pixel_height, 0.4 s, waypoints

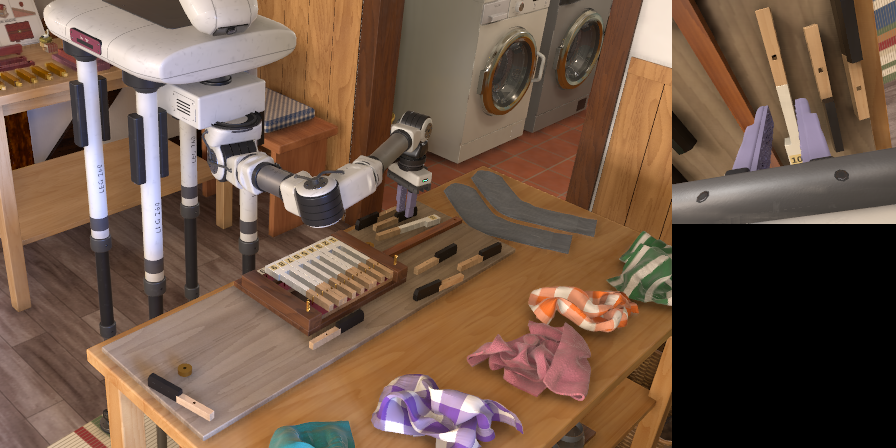R 240 965 1772, 0 100 0, -59 0 81, 22. Base. Camera 1043, 3 50 87, 100 -7 0

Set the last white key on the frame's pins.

R402223036500500500500 B500500500
